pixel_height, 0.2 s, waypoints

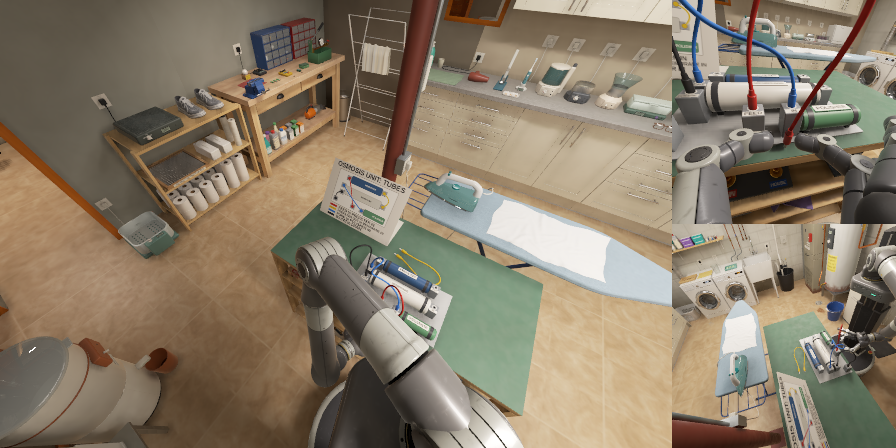R 173 936 320, 74 26 62, 65 -6 -76, 24, tips 0 -25 158, 30 124 157, 0 23 160, -30 125 157. Base. Camera 997, 0 76 65, 100 0 0

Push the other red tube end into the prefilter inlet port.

R384323043494485505499t500500500i500500500m500501499r500500500
